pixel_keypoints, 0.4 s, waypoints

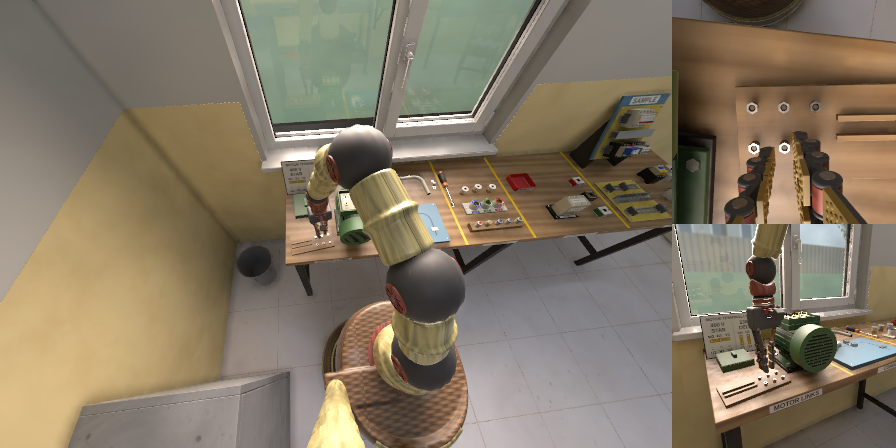R -65 35 1022, 0 52 85, -97 22 -13, 16. Camera 950, 0 -52 -86

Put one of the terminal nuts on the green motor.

R484494519489513516482514517
